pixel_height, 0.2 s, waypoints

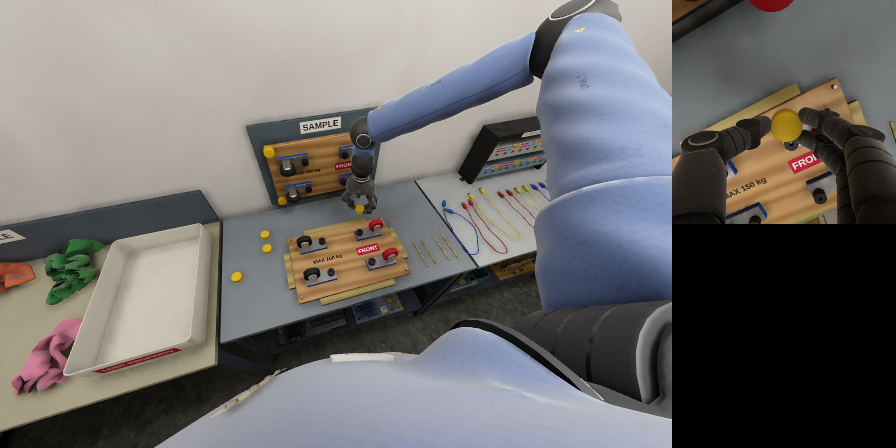R 98 714 639, 4 99 11, 97 -2 -25, 30, tips 0 -26 176, 15 26 177, -15 27 177. Camera 856, 0 79 61, 100 0 0

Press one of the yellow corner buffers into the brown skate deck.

R370204146500500499485t500511496i500490497m500489497
